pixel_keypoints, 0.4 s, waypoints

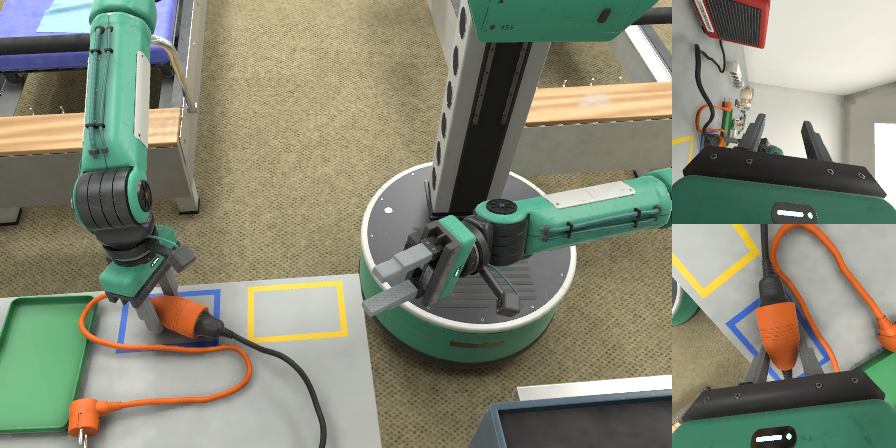R -248 125 898, 12 75 65, -36 65 -68, 41. L 51 77 736, -81 31 -50, 16 -70 -70, 54. Camera 802, 0 -62 -78

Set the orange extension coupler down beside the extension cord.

R301539500343596509311660492 L614545500548567500535625500
